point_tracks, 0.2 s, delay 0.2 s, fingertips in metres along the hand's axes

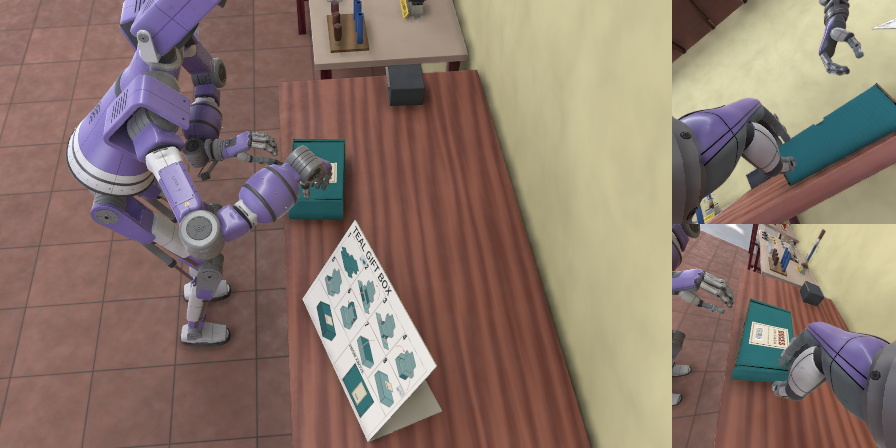R -67 -94 1916, -11 63 77, 40 -68 61, 26, tips 15 26 124, 21 67 126, 4 68 125, -13 67 122. L -195 -202 2138, 88 28 38, -47 55 69, 26, tips 15 -27 124, 21 -67 125, 4 -67 125, -13 -68 122. Base. Camera 2399, -2 -62 -79
0: (313.5, 156.0, 1.824)
1: (306.1, 193.3, 1.902)
2: (313.5, 182.0, 1.931)
3 thumb: (0.015, 0.026, 0.124)
4 index: (0.021, 0.067, 0.126)
5 middle: (0.004, 0.068, 0.125)
6 ring: (-0.013, 0.067, 0.122)
10: (231.2, 141.8, 2.093)
11: (266.0, 159.6, 2.154)
12: (272.3, 150.2, 2.122)
13 thumb: (0.015, -0.027, 0.124)
14 index: (0.021, -0.067, 0.125)
15 middle: (0.004, -0.067, 0.125)
16 ring: (-0.013, -0.068, 0.122)
base: (0.000, 0.000, 0.000)

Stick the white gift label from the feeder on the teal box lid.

0: (313.5, 155.9, 1.824)
1: (306.0, 193.4, 1.902)
2: (313.5, 182.0, 1.931)
5 middle: (0.004, 0.068, 0.126)
10: (231.0, 135.9, 2.097)
11: (265.4, 153.7, 2.161)
12: (271.9, 144.0, 2.129)
13 thumb: (0.015, -0.026, 0.124)
14 index: (0.021, -0.067, 0.126)
16 ring: (-0.013, -0.068, 0.121)
